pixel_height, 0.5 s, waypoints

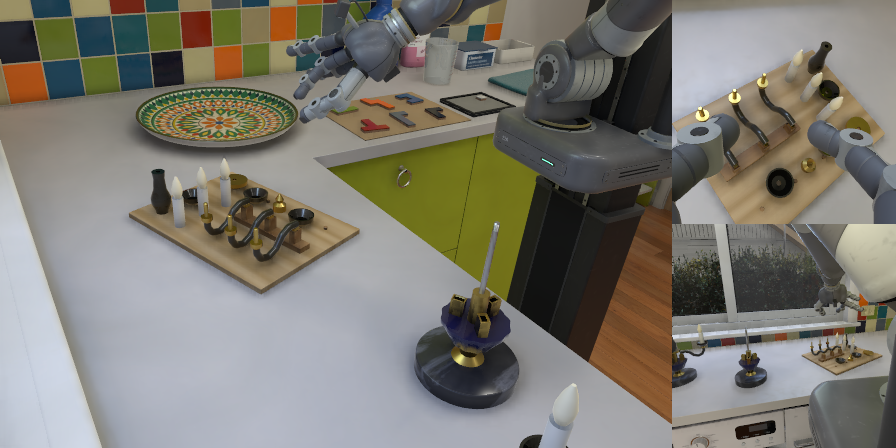R -31 319 974, -76 64 -3, -19 -18 97, 50, tips 0 -45 176, 30 123 158, 0 28 178, -30 123 158. Camera 609, 3 50 86, 100 -5 0

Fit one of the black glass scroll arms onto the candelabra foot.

R311138221504463486477t500517498i500499500m500485496r500500500
